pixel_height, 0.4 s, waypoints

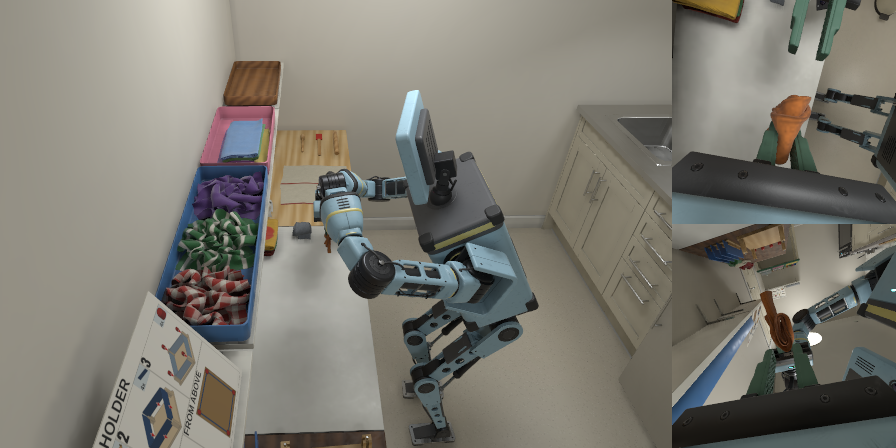R 2 1006 1336, 4 -11 -99, 100 -2 4, 25. L 1 998 1225, -1 98 21, 100 0 5, 16. Base. Camera 1348, 1 62 78, 100 -2 0

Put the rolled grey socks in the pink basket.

R331210341500500500500 L330230350500500500498 B500500500
